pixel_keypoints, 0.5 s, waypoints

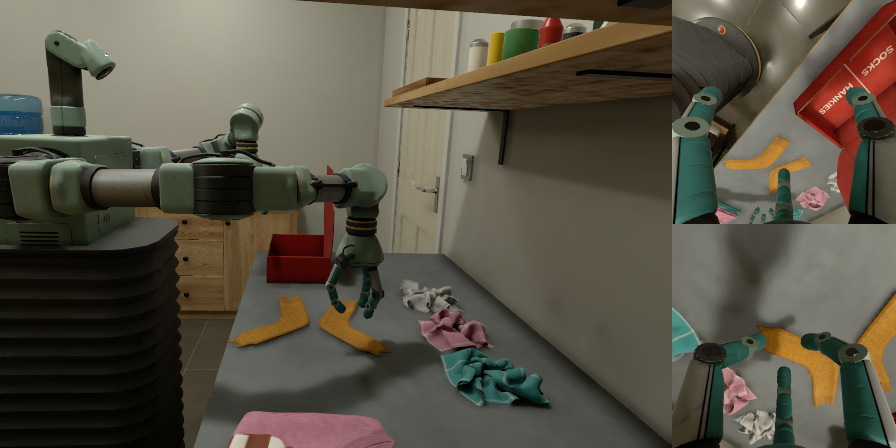R 43 164 913, -4 98 20, -60 -19 78, 46, tips 0 -31 147, 26 15 147, -26 15 147. L -254 -52 1304, -4 98 20, 27 -19 95, 142, tips 0 82 147, 71 -41 147, -71 -41 147. Base. Camera 443, 4 -98 -20

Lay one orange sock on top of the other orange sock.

R523534503532628499509612505i500500500m500500500 L412409503423465502398478502 B523516499
